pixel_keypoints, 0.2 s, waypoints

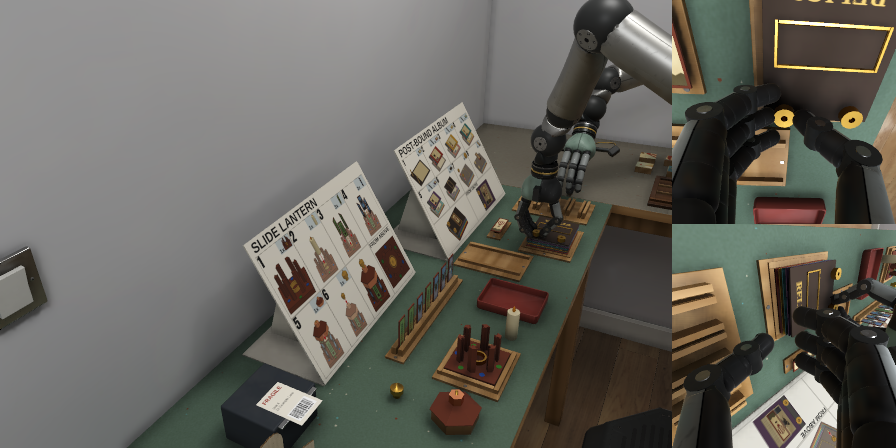R 616 -97 1566, -32 93 -19, -38 -31 -87, 18, tips 0 -18 145, 23 16 147, 0 17 146, -23 16 146. L 495 13 1467, 5 88 47, 84 22 -50, 14, tips 0 17 145, 23 -12 146, 0 -15 147, -23 -10 146. Base. Camera 785, -5 -88 -47

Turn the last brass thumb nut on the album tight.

R742382500t500500500m500499500r500500500 L704440500704508503692505498i500499500r500500500 B500500500
